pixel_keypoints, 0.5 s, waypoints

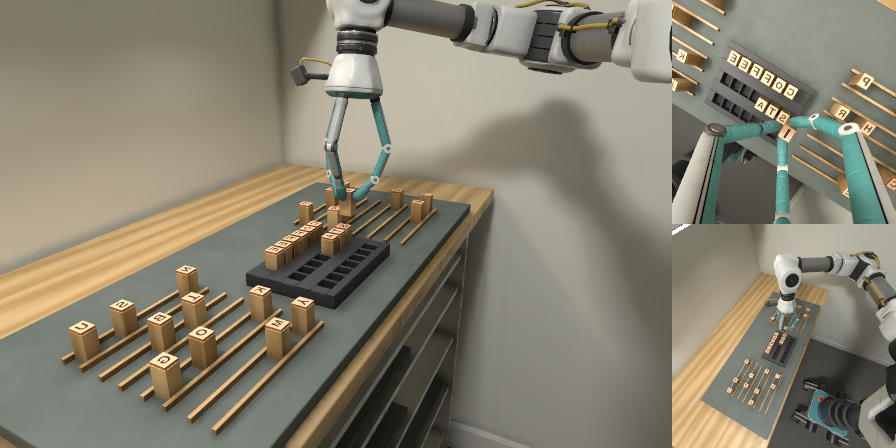R 16 -48 735, -7 97 23, 47 -17 87, 17, tips 0 -12 198, 16 6 199, -14 6 199. Base. Camera 339, -1 -93 -36

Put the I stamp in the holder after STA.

R487352401478481412486478397i494499498m506499498 B500500500
